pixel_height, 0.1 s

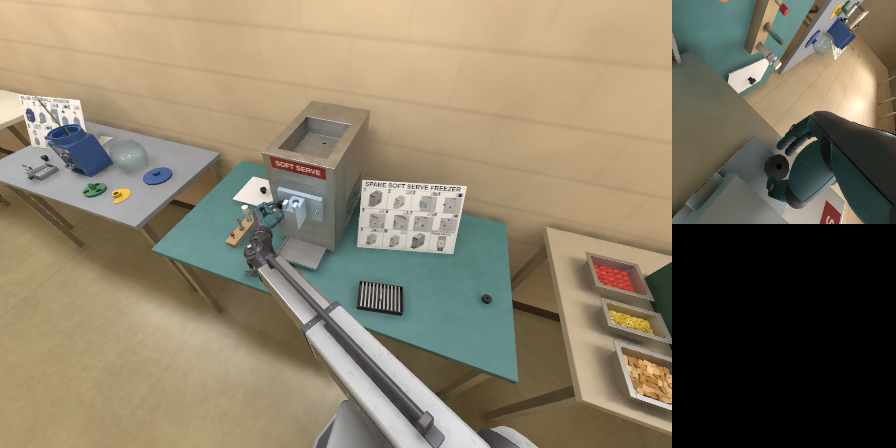R -213 694 697, 57 -3 82, -82 12 56, 38, tips 14 20 122, 24 73 123, 6 73 122, -8 29 68, -17 31 60. Base. Head 21 48. Camera 961, 0 75 66, 100 0 0

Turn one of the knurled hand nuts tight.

R277207267483501454501t500500500i500500500m500501501r499502507l500500506
